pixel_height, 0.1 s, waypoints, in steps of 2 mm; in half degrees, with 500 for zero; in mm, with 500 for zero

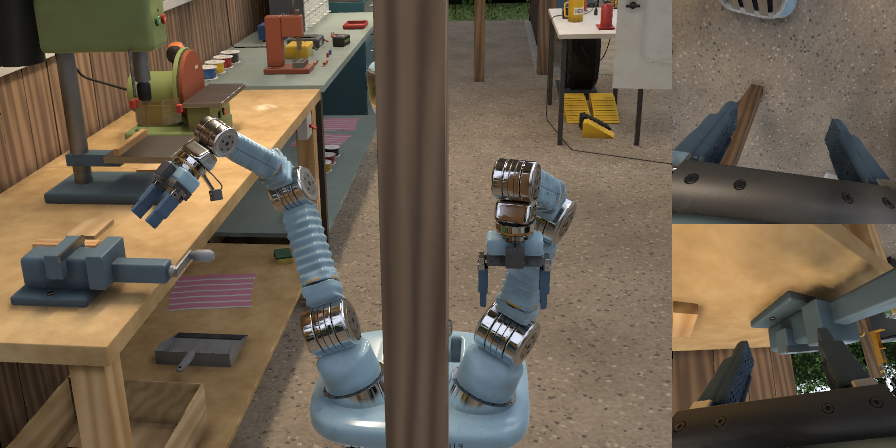R -425 624 1758, -66 62 -43, 55 0 -84, 69. L 286 703 1451, 0 100 0, 99 0 -16, 94. Camera 1636, -2 35 94, 100 4 0

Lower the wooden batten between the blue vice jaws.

R122216495500558501496 L512298467500500500500
